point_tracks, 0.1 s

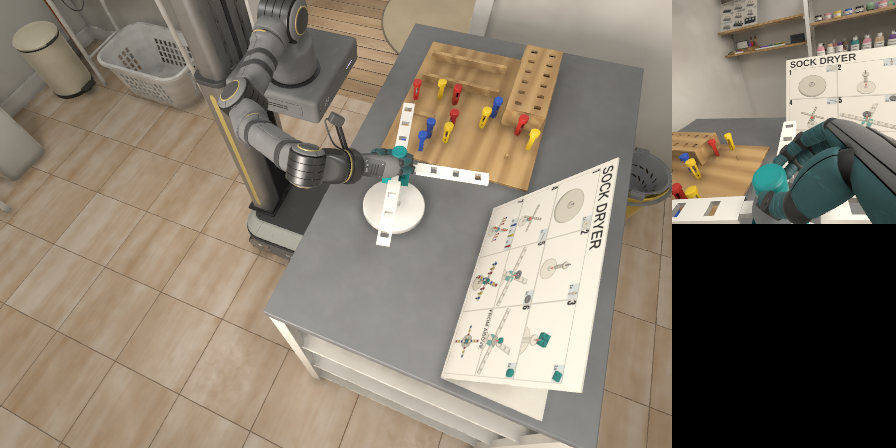R 125 -138 826, 43 -36 83, 88 38 -29, 25, tips 13 21 104, 18 59 105, 3 57 105. Base. Camera 1717, -7 -49 -87
0: (376.7, 169.2, 0.726)
1: (386.8, 150.9, 0.832)
2: (407.3, 158.2, 0.820)
3: (0.013, 0.021, 0.104)
4: (0.018, 0.059, 0.105)
5: (0.003, 0.057, 0.105)
base: (0.000, 0.000, 0.000)

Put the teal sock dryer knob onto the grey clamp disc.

0: (377.1, 169.9, 0.728)
1: (390.3, 152.8, 0.832)
2: (403.9, 157.8, 0.824)
3: (0.015, 0.033, 0.101)
4: (0.017, 0.048, 0.102)
5: (0.004, 0.055, 0.104)
